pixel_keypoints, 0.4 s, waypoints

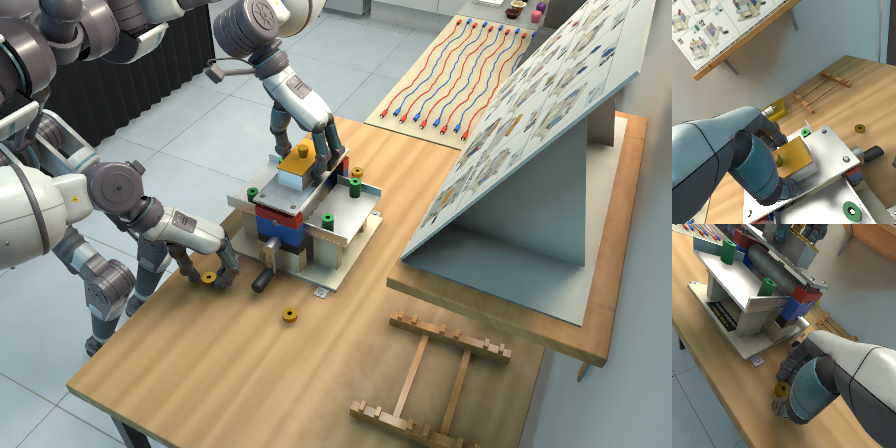R -242 94 1043, -1 73 68, 100 4 -4, 29, tips 22 33 153, 33 83 155, 9 83 154. L -58 -115 1023, -2 72 69, -89 -32 31, 44, tips 22 -25 153, 34 -89 155, 9 -89 155. Base. Camera 1607, 1 -73 -68

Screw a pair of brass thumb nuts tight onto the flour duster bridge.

R360505501360574501382575501t499502500i500494500m500494500 L465318500456398497479409501t503468492i498516495m499515495 B500500500
